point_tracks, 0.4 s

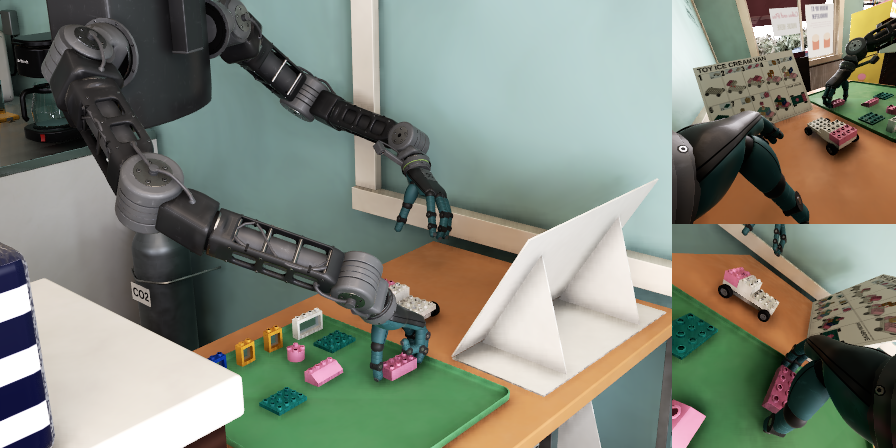R 106 241 1539, 4 94 35, 73 -26 63, 77, tips 15 1 124, 24 93 125, 6 92 125, -10 40 66. L 173 11 1906, -21 98 -4, -59 -10 80, 96, tips 15 12 123, 21 -106 124, 4 -106 125, -13 -107 122. Base. Camera 776, -3 -94 -34
0: (395.4, 299.4, 1.498)
1: (376.7, 372.9, 1.509)
2: (415.2, 352.8, 1.570)
3: (0.015, 0.001, 0.124)
4: (0.024, 0.093, 0.125)
5: (0.006, 0.092, 0.125)
6: (-0.010, 0.040, 0.066)
10: (427.6, 173.7, 1.911)
11: (398.1, 225.6, 1.952)
12: (434.3, 231.2, 1.860)
13: (0.015, 0.012, 0.123)
14: (0.021, -0.106, 0.124)
15: (0.004, -0.106, 0.125)
16: (-0.013, -0.107, 0.122)
base: (0.000, 0.000, 0.000)

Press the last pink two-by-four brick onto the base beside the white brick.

0: (395.5, 299.3, 1.498)
1: (379.7, 371.3, 1.513)
2: (412.5, 354.1, 1.565)
3: (0.015, 0.009, 0.124)
4: (0.024, 0.085, 0.125)
5: (0.006, 0.086, 0.125)
10: (427.7, 173.6, 1.911)
11: (398.3, 225.6, 1.952)
12: (434.5, 231.2, 1.860)
